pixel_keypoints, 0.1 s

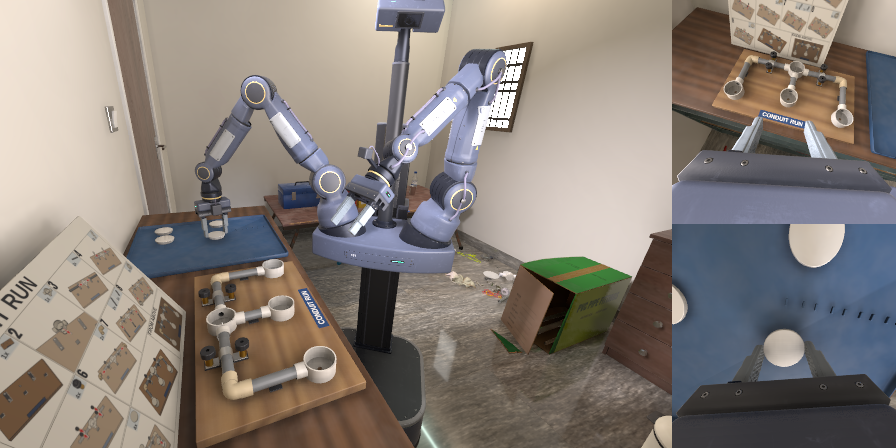R -438 28 1102, -4 93 37, 78 -20 59, 58. L 21 -1 708, -60 79 -11, -57 -33 75, 60. Base. Camera 478, 4 -93 -36

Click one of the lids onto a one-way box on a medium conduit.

R375447483370497487388492482 L538439500498490500518507500 B500500500
